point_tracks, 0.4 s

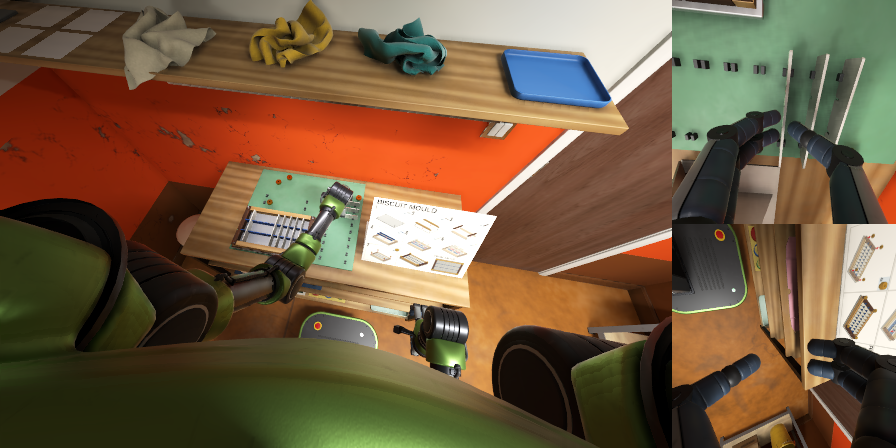R 247 317 717, 7 10 99, 17 -98 8, 45, tips 0 -32 130, 12 31 130, -12 30 130. L 26 -58 1009, 0 46 89, 19 -87 45, 7, tips 0 13 145, 12 -12 147, -12 -12 147. Base. Camera 1754, 0 -46 -89
0: (424.3, 337.4, 0.598)
1: (410.7, 332.4, 0.715)
2: (413.5, 311.7, 0.720)
3: (0.000, -0.032, 0.130)
4: (0.012, 0.031, 0.130)
5: (-0.012, 0.030, 0.130)
10: (341.4, 194.8, 0.903)
11: (341.2, 207.5, 1.015)
12: (340.1, 212.7, 1.003)
13: (0.000, 0.013, 0.145)
14: (0.012, -0.012, 0.147)
15: (-0.012, -0.012, 0.147)
base: (0.000, 0.000, 0.000)

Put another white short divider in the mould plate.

0: (424.3, 337.3, 0.598)
1: (410.7, 332.3, 0.715)
2: (413.6, 311.6, 0.720)
3: (0.000, -0.032, 0.129)
4: (0.012, 0.030, 0.130)
10: (340.9, 197.2, 0.918)
11: (340.9, 209.5, 1.030)
12: (339.9, 214.6, 1.018)
13: (0.000, 0.012, 0.145)
15: (-0.012, -0.011, 0.147)
